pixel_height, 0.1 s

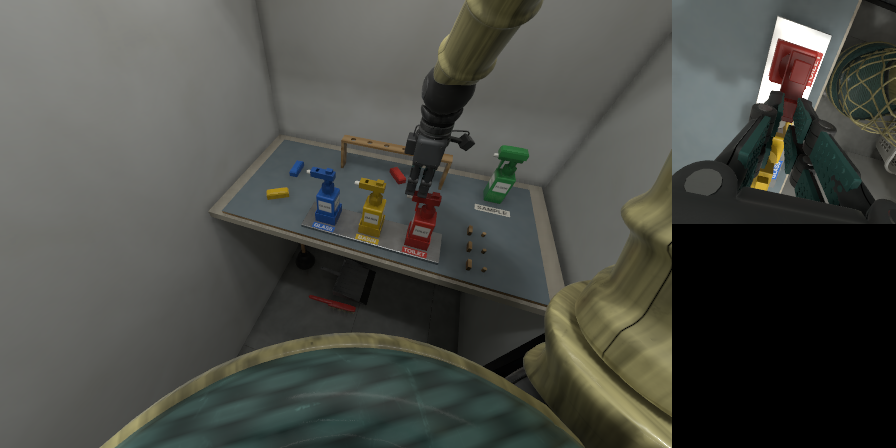R 200 425 482, 1 100 0, -33 0 -94, 13. Camera 643, 0 76 65, 100 0 0

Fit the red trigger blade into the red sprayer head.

R416188213500500500488
